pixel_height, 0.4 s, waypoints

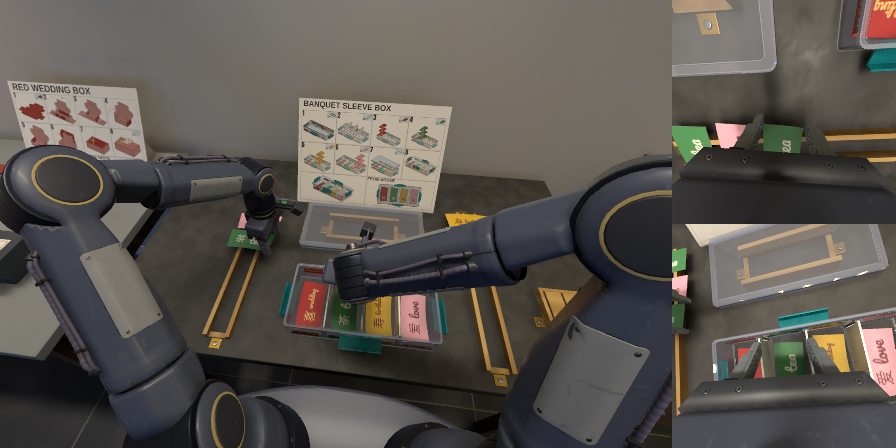R 32 576 341, -1 86 51, 97 12 -19, 66. L -170 618 472, 1 100 1, -26 1 -97, 58. Base. Camera 655, 0 76 65, 100 0 0

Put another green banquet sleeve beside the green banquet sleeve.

R367270092496519505500 L281230114509466491495 B500500500
